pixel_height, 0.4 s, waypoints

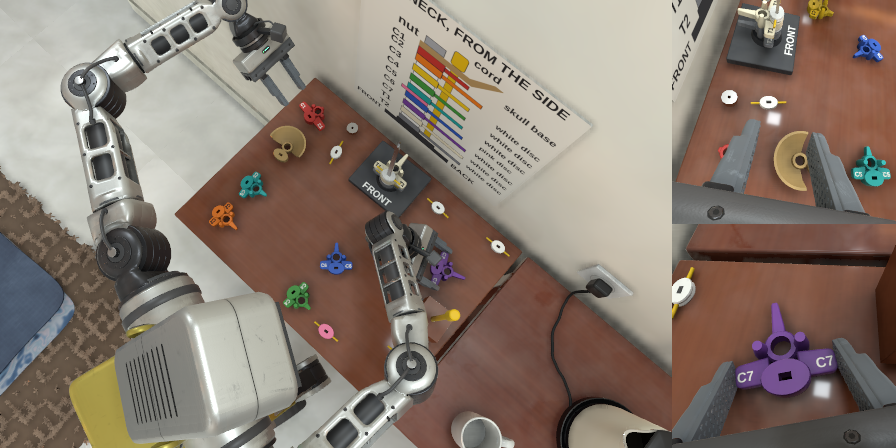R 236 1099 156, 66 70 -27, -37 0 -93, 79. L -91 930 500, 50 73 -47, -68 0 -73, 40. Base. Camera 1117, 0 97 23, 100 0 0

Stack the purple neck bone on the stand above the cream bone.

R448230153500455502486 B500500500
